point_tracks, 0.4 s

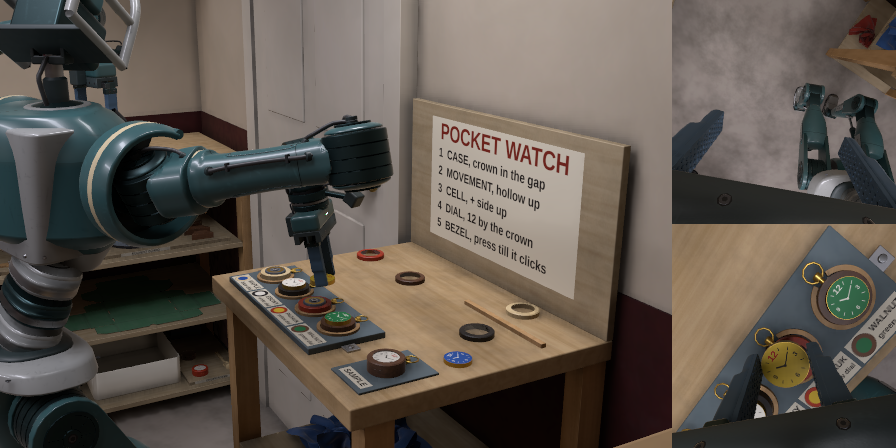R -20 87 1410, 18 95 25, -22 28 -93, 43. L -495 -214 1691, 1 96 29, 70 20 -69, 110. Base. Camera 564, -1 -96 -29
0: (310.4, 206.8, 1.380)
1: (327.9, 267.1, 1.439)
2: (319.3, 279.5, 1.380)
10: (91.0, 61.1, 1.657)
11: (112.6, 123.4, 1.647)
12: (81.5, 116.5, 1.736)
base: (0.000, 0.000, 0.000)

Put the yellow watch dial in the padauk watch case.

0: (307.9, 208.4, 1.378)
1: (324.8, 270.1, 1.431)
2: (317.2, 280.2, 1.383)
10: (91.1, 61.2, 1.657)
11: (112.6, 123.4, 1.647)
12: (81.6, 116.5, 1.736)
